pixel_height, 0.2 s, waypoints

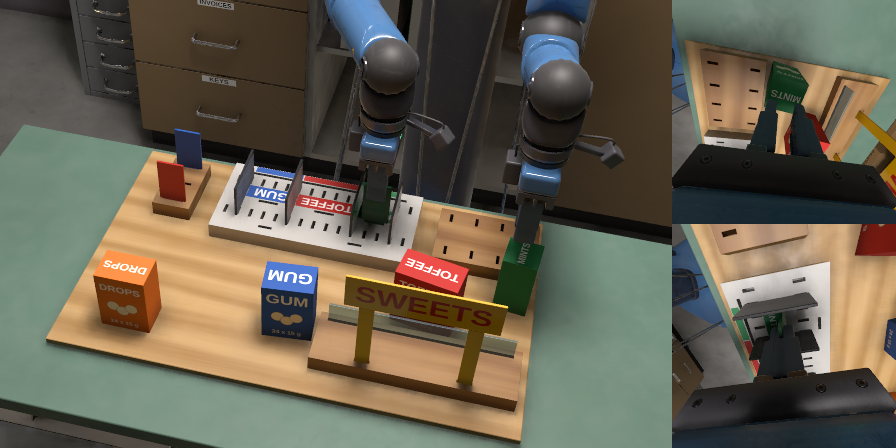R 109 972 1075, 0 100 0, -21 0 -98, 3. L 307 922 953, -1 100 -7, -22 -7 -97, 20. Base. Camera 1078, 3 70 72, 100 -5 0

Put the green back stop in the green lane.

R376191103500500500497 B500500500
